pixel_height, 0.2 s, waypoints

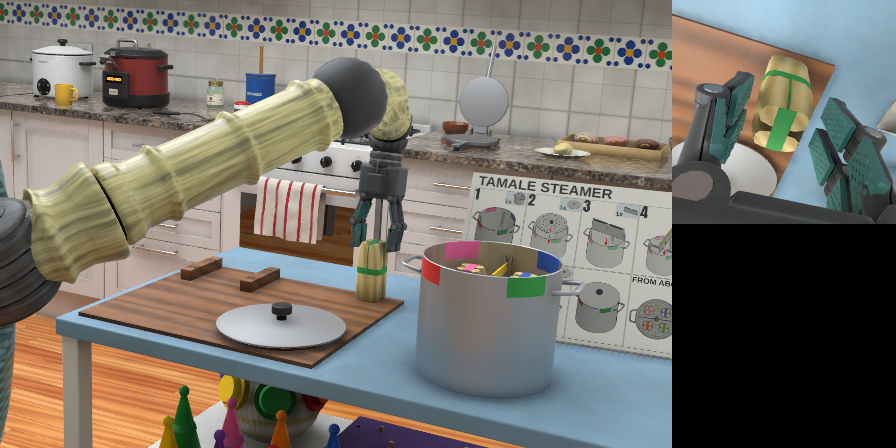R 99 442 1775, -7 99 -16, 90 -1 -43, 61. Camera 566, 1 23 97, 100 -5 0

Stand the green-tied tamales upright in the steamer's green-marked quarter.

R375244116500500500460
